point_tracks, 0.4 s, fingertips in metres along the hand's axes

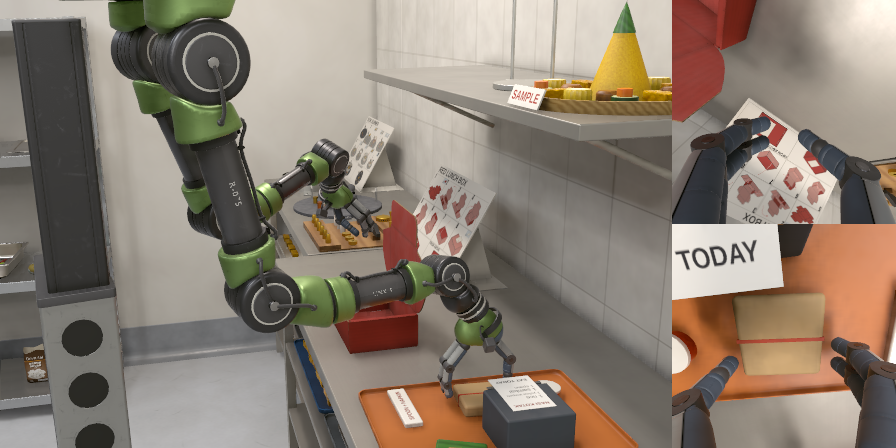R 267 303 1414, 2 96 27, -99 7 -15, 101, tips 0 -59 145, 12 59 147, -12 59 147. L 64 16 1962, 55 78 32, -59 9 80, 30, tips 0 24 145, 12 -23 147, -12 -23 146. Base. Camera 1571, -3 -96 -27
0: (477.9, 324.3, 1.382)
1: (506.7, 380.0, 1.423)
2: (445.3, 386.3, 1.405)
3 thumb: (0.000, -0.059, 0.145)
4 index: (0.012, 0.059, 0.147)
5 middle: (-0.012, 0.059, 0.147)
10: (334.5, 193.3, 1.924)
11: (353.7, 230.1, 1.982)
12: (365.6, 228.4, 1.942)
13 thumb: (0.000, 0.024, 0.145)
14 index: (0.012, -0.023, 0.147)
15 middle: (-0.012, -0.023, 0.146)
base: (0.000, 0.000, 0.000)

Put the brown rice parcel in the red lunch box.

0: (477.6, 331.1, 1.385)
1: (506.5, 386.4, 1.427)
2: (445.1, 392.9, 1.408)
3 thumb: (0.000, -0.060, 0.145)
5 middle: (-0.012, 0.058, 0.147)
10: (334.5, 193.2, 1.924)
11: (353.7, 230.1, 1.981)
12: (365.5, 228.4, 1.942)
14 index: (0.012, -0.022, 0.146)
